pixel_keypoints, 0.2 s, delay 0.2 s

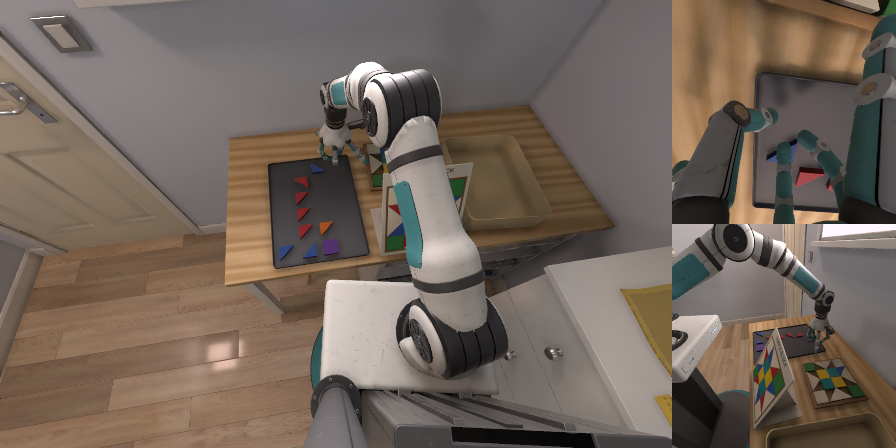R -2 -250 981, 0 46 89, -61 71 -36, 32, tips 0 -24 147, 110 -36 132, 14 19 147, -14 19 147, -112 -37 129. Base. Camera 818, 0 -46 -89

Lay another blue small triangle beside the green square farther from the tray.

R476373504483403502475414506i504499496m500500500r500500500l501500500 B500500500
